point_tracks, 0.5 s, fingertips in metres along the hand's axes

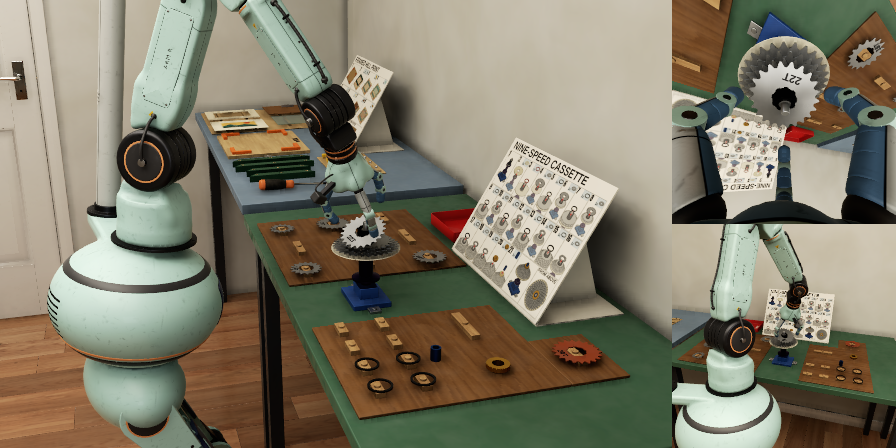R 52 -18 1651, 26 74 62, -34 -53 78, 100, tips 0 -58 147, 50 29 147, -50 29 147. Base. Camera 718, -1 -94 -33
0: (346.0, 166.5, 1.577)
1: (372.7, 230.2, 1.604)
2: (350.8, 198.7, 1.698)
3 thumb: (0.000, -0.058, 0.147)
4 index: (0.050, 0.029, 0.147)
5 middle: (-0.050, 0.029, 0.147)
base: (0.000, 0.000, 0.000)

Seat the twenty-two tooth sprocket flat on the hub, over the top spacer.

0: (345.0, 174.0, 1.576)
1: (373.5, 236.2, 1.607)
2: (350.4, 203.1, 1.699)
4 index: (0.051, 0.029, 0.147)
5 middle: (-0.050, 0.030, 0.147)
